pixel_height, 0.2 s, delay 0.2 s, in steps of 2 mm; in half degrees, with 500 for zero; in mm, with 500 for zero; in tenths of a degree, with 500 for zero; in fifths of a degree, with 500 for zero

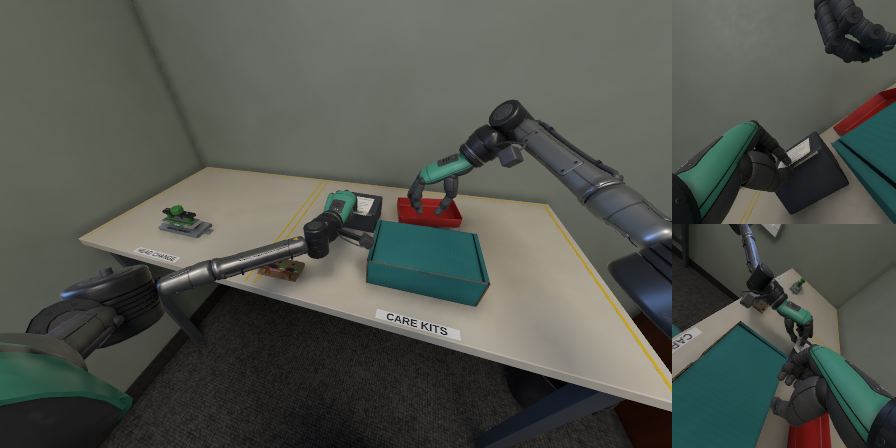R 209 316 446, 0 100 -1, -96 0 29, 25, tips 15 27 124, 21 67 125, 4 67 125, -12 68 122, -28 70 109. L 35 380 544, 26 71 66, -25 71 -66, 0, tips 15 -38 125, 16 -54 126, 6 -43 74, -10 -40 66, -21 -39 59. Base. Head 19 30. Camera 1288, -3 62 79, 100 5 0

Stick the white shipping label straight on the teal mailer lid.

R428208486t500500500i500500500m500500500r500500500l500500500 L353209455500500500500t501489496i502515495m500500497r500500497l501500497 B500500500
